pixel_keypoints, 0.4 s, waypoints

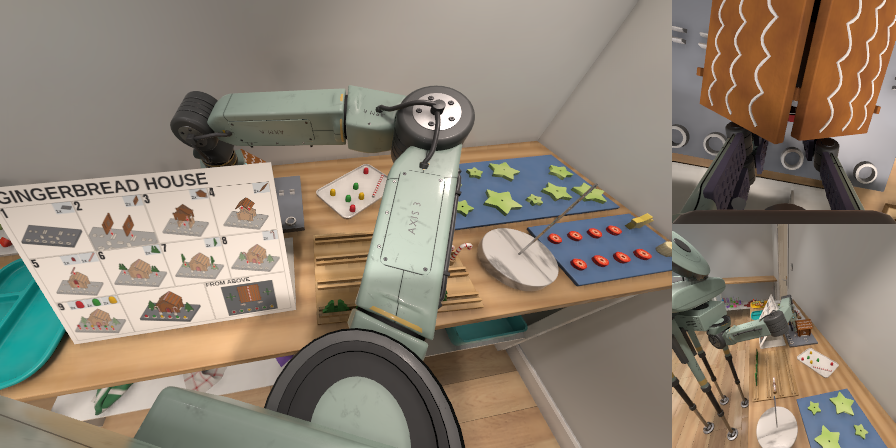R -245 -63 607, -8 44 90, 94 -27 22, 30. Base. Head 13 50. Camera 1343, 0 -64 -77

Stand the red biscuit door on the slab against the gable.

R391422511398467512415461509 B500500500
